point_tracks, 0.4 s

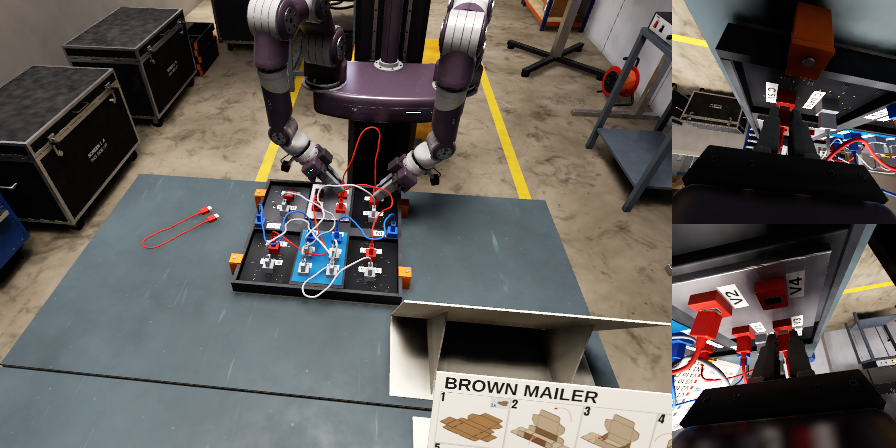R 7 -108 1189, 64 60 48, 9 -68 73, 17. L 124 -90 1197, -64 51 57, -11 68 -72, 17. Base. Camera 837, 0 -72 -69
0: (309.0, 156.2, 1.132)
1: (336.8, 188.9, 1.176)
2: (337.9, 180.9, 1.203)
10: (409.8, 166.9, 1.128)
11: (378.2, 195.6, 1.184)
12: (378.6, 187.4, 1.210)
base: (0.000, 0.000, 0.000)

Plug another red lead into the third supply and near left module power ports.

0: (309.6, 157.9, 1.135)
1: (337.5, 188.6, 1.186)
2: (338.1, 184.2, 1.200)
10: (409.1, 167.8, 1.131)
11: (378.0, 194.6, 1.193)
12: (378.2, 190.2, 1.207)
